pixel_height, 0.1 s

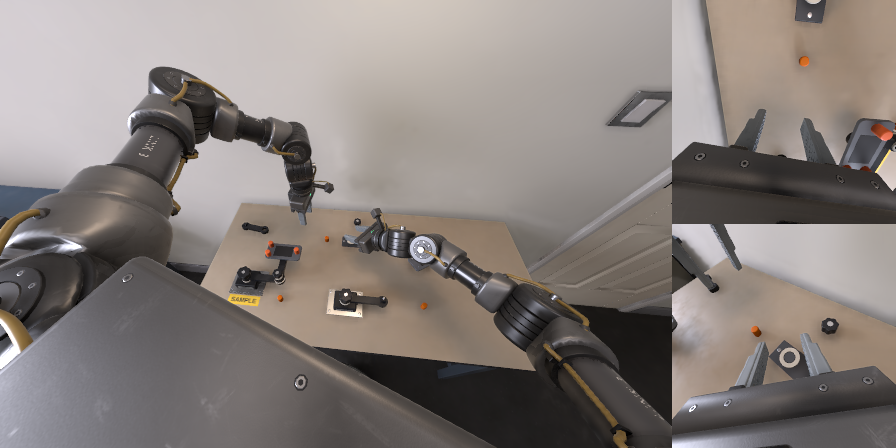R 63 640 467, -58 57 58, 71 0 70, 46. L -105 601 514, 0 100 0, -24 0 -97, 49. Head 25 52. Camera 706, 0 78 62, 100 0 0

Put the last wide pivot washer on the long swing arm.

R352233059500501500500 L305214104500499500500
